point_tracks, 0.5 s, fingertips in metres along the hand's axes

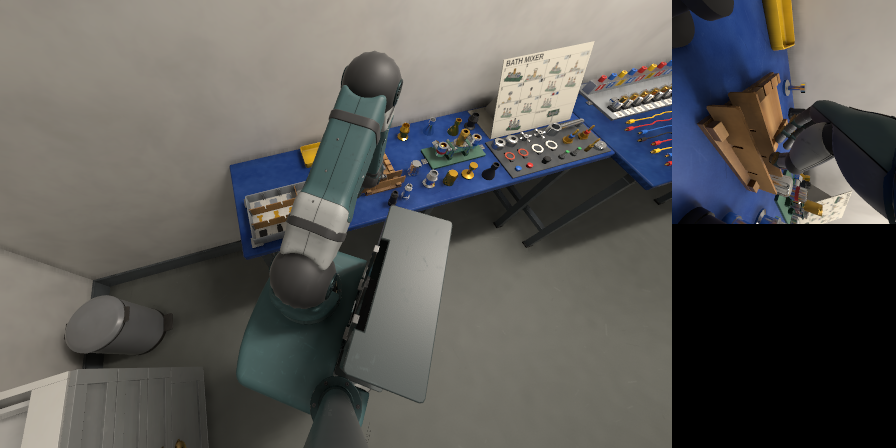R 177 -193 1002, 61 19 77, -30 -84 45, 17, tips 15 34 124, 21 65 126, 3 65 125. Base. Head -71 62. Camera 856, 0 -47 -88
0: (365.0, 160.6, 0.910)
1: (383.5, 175.9, 0.993)
2: (379.8, 168.6, 1.010)
3 thumb: (0.015, 0.034, 0.124)
4 index: (0.021, 0.065, 0.126)
5 middle: (0.003, 0.065, 0.125)
base: (0.000, 0.000, 0.000)
head: (-1.239, 1.083)

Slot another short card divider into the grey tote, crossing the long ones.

0: (364.3, 164.4, 0.926)
1: (382.4, 179.2, 1.011)
2: (378.9, 171.9, 1.027)
head: (-1.237, 1.083)
